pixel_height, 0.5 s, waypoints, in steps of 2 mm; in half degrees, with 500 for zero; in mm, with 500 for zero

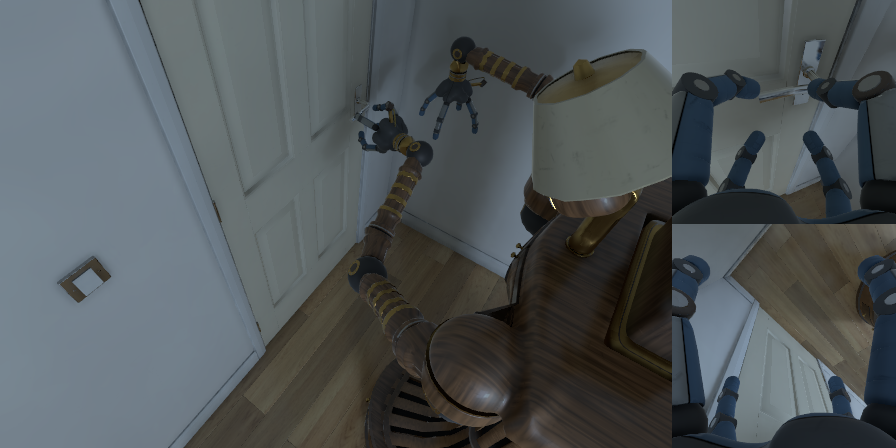R 437 989 1285, 3 100 -4, -56 -2 -83, 195, tips 0 -110 179, 109 0 179, 0 109 179, -109 0 179. L 120 905 1168, -49 22 84, 46 -75 47, 79, tips 0 50 179, 50 0 179, 0 -50 179, -50 0 179. Camera 1943, 0 79 62, 100 0 0

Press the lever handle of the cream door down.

R447120477 L359115510500500500461t500478500i480500500m500520500r520500500
